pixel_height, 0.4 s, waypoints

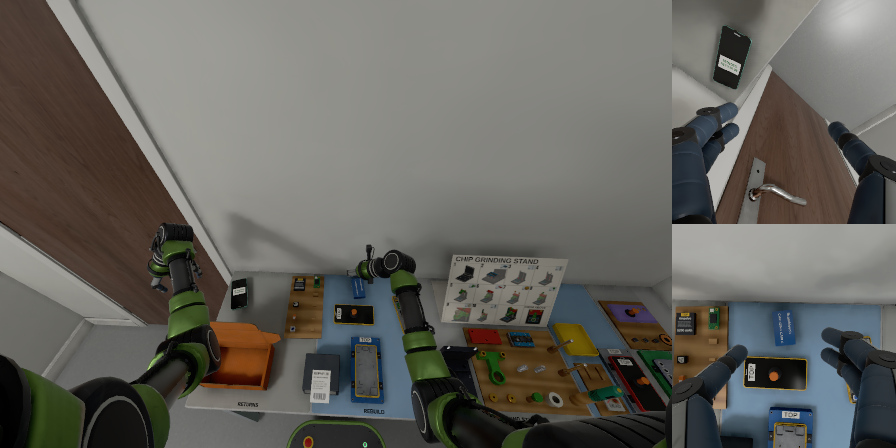R 107 825 503, -3 90 44, 100 0 7, 76, tips 0 -47 146, 12 46 147, -12 46 147. L -536 778 444, -8 99 11, -81 -1 -59, 92, tips 0 55 146, 12 -54 147, -12 -54 147. Base. Camera 1034, 0 74 67, 100 0 0

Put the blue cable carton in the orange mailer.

R361284106495499500501t500500500i500501500m500501500 L196291158498504499499t500500500i500501500m500501500 B500500500
